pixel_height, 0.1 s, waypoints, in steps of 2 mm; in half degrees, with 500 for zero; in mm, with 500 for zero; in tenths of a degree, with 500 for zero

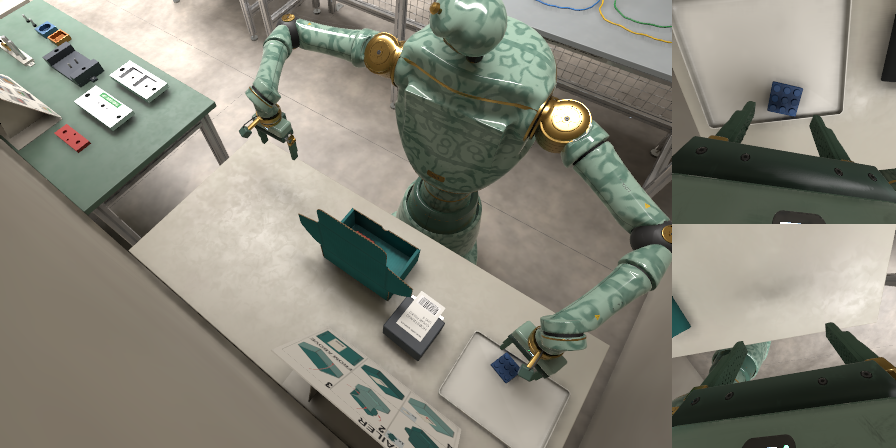R -246 938 805, 0 100 0, -81 0 59, 110. L 363 1038 185, -12 99 -8, -54 0 84, 77. Base. Camera 1919, -7 87 49, 100 8 0

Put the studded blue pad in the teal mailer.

R278146491 L512363421500500500500 B500499500
